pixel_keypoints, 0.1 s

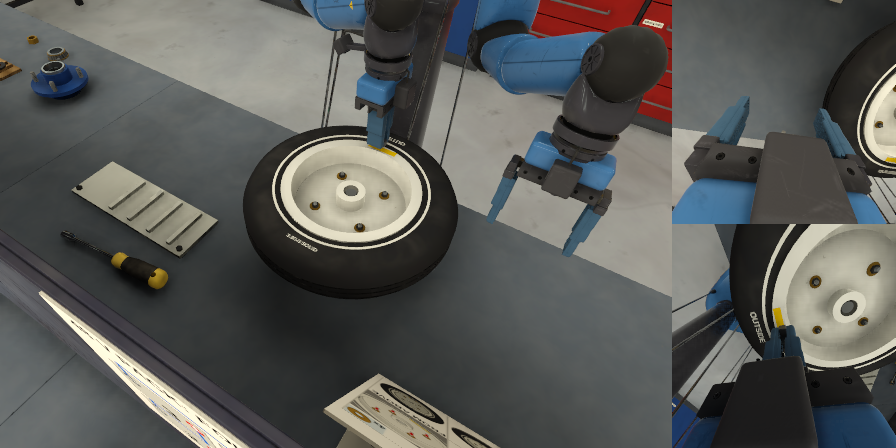R 72 -149 742, -2 66 75, -54 63 -57, 9. L 267 5 595, -16 78 61, -85 -42 32, 94. Base. Camera 638, 3 -63 -77

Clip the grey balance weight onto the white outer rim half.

R557277499550366498545376505 L736389500651477501736532499 B500500500
